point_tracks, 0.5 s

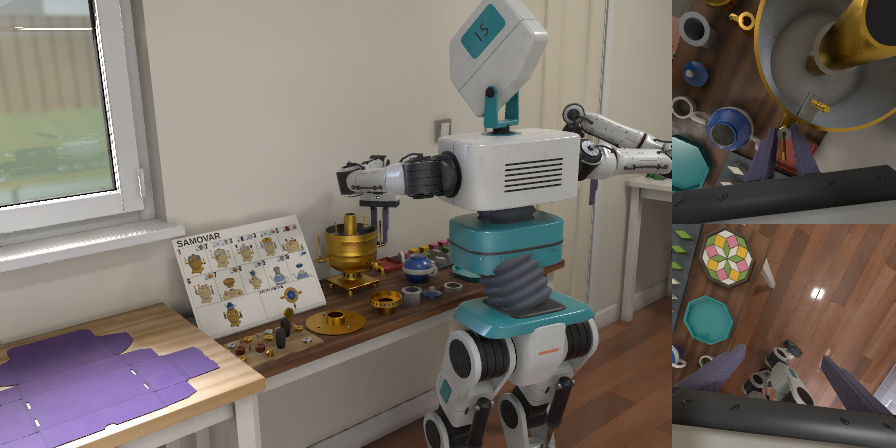R 717 -79 1907, 4 97 25, 80 13 -59, 128. L 152 52 2120, 4 97 25, -95 -4 31, 23. Base. Camera 730, -4 -97 -25
0: (569.7, 158.8, 1.877)
1: (543.6, 195.0, 1.951)
2: (592.4, 199.9, 1.863)
10: (378.6, 204.0, 2.090)
11: (373.3, 237.8, 2.127)
12: (385.4, 238.4, 2.114)
base: (0.000, 0.000, 0.000)

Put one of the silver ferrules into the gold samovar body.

10: (378.7, 204.7, 2.091)
11: (371.8, 238.3, 2.129)
12: (387.0, 239.1, 2.113)
